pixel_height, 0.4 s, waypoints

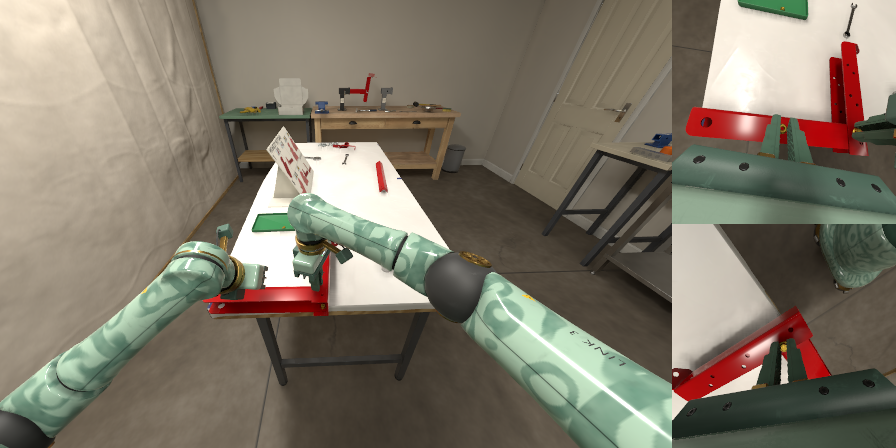R -48 450 378, 3 100 -2, -34 -1 -94, 10. L -193 420 368, 9 78 62, 99 -4 -10, 11. Base. Head 0 35. Camera 532, 0 57 82, 100 0 0

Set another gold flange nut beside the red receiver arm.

R316284078500500500490 L255278113500500500489 B500500500
